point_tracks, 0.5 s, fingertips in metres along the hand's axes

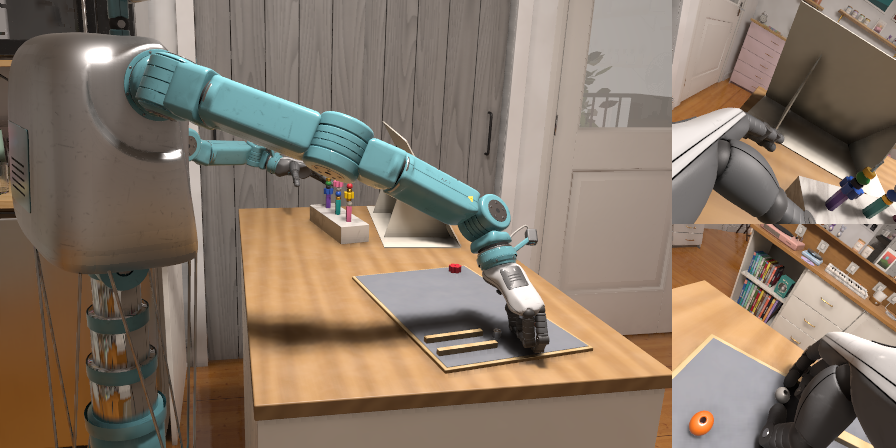R 313 200 1014, 16 94 29, 17 27 -95, 13, tips 17 27 106, 17 67 107, 7 43 74. L -62 -115 1792, 47 58 -67, -82 2 -57, 96, tips 15 12 123, 21 -106 124, 4 -106 125. Base. Camera 463, 2 -96 -27
0: (522.0, 278.2, 0.979)
1: (522.3, 341.1, 1.030)
2: (531.8, 350.4, 0.998)
3 thumb: (0.017, 0.027, 0.106)
4 index: (0.017, 0.067, 0.107)
5 middle: (0.007, 0.043, 0.074)
10: (295.4, 161.8, 1.872)
11: (296.1, 182.8, 1.759)
12: (329.9, 183.6, 1.825)
13 thumb: (0.015, 0.012, 0.123)
14 index: (0.021, -0.106, 0.124)
15 middle: (0.004, -0.106, 0.125)
base: (0.000, 0.000, 0.000)

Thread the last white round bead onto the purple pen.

0: (522.0, 278.2, 0.979)
1: (523.6, 342.3, 1.025)
2: (530.4, 349.0, 1.003)
3 thumb: (0.018, 0.032, 0.106)
4 index: (0.018, 0.058, 0.108)
5 middle: (0.007, 0.043, 0.075)
10: (295.3, 161.8, 1.872)
11: (296.0, 182.8, 1.759)
12: (329.9, 183.6, 1.825)
